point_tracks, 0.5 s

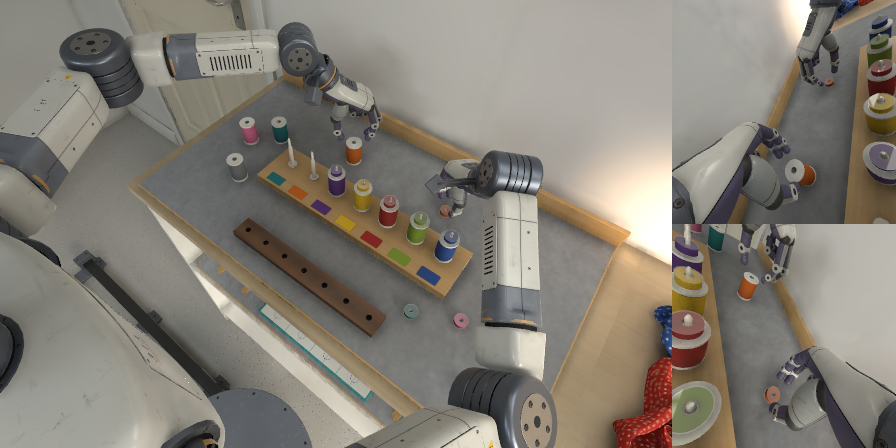R 232 -44 789, 2 57 82, -11 -82 56, 33, tips 15 23 125, 23 71 126, 6 71 125, -10 40 66, -22 39 60. L 40 -196 842, 2 57 82, -99 10 -5, 42, tips 15 -18 124, 23 -75 125, 7 -76 125, -10 -41 66, -22 -39 59. Camera 672, -2 -57 -82
0: (463.7, 160.4, 0.690)
1: (452.1, 211.9, 0.774)
2: (445.1, 191.5, 0.804)
3: (0.015, 0.023, 0.125)
4: (0.023, 0.071, 0.126)
5: (0.006, 0.071, 0.125)
6: (-0.010, 0.040, 0.066)
7: (-0.022, 0.039, 0.060)
10: (354.9, 85.5, 0.744)
11: (339.3, 134.2, 0.841)
12: (367.6, 131.7, 0.844)
13: (0.015, -0.018, 0.124)
14: (0.023, -0.075, 0.125)
15: (0.007, -0.076, 0.125)
16: (-0.010, -0.041, 0.066)
17: (-0.022, -0.039, 0.059)

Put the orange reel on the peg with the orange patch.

0: (463.9, 160.1, 0.689)
1: (452.2, 211.6, 0.773)
2: (445.2, 191.3, 0.803)
10: (354.7, 93.7, 0.759)
11: (339.3, 140.6, 0.856)
12: (367.3, 138.2, 0.859)
15: (0.007, -0.077, 0.125)
17: (-0.021, -0.039, 0.059)
